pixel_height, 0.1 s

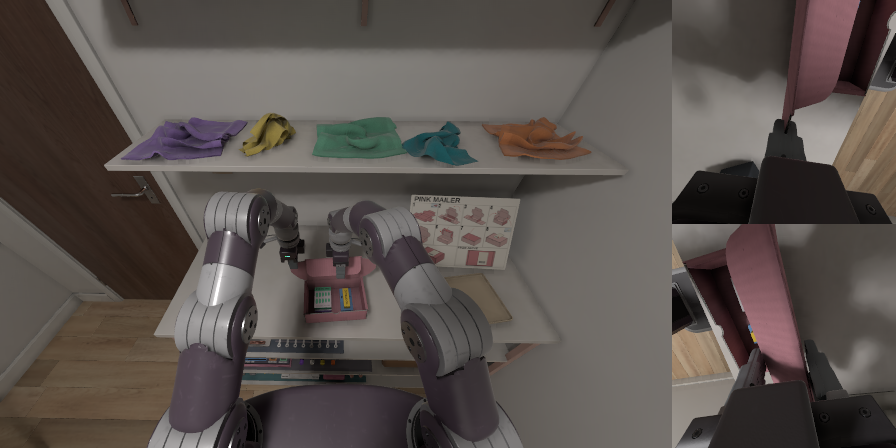R 16 695 496, 1 100 -1, 0 1 100, 49. L -146 689 508, 0 100 1, -1 1 -100, 2. Base. Camera 858, 0 70 72, 100 0 0

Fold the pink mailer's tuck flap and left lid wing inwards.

R339267163500500501490 L293264169500500500498 B500500500
